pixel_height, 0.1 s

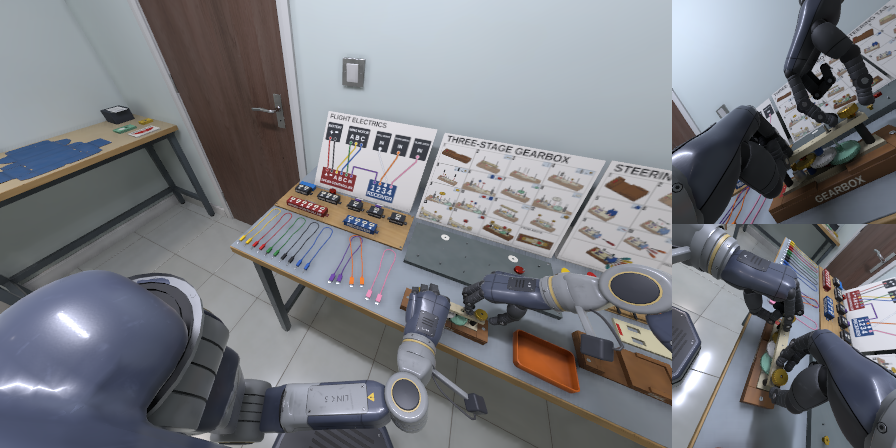R 326 492 214, 0 100 -1, -80 1 60, 30, tips 15 24 125, 24 70 125, 6 70 125, -10 40 63, -22 40 58. L 231 502 256, 35 63 69, -28 77 -57, 0, tips 21 -44 80, 17 -47 124, 6 -43 74, -10 -40 66, -22 -38 60. Base. Camera 573, 0 70 71, 100 0 0

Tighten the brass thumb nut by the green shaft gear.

R482313081500449500501t500500500i500501500m500501500r500500502l500500501 L431298064499500501500t501499501i502511495m500500501r500500500l500500501 B500500500
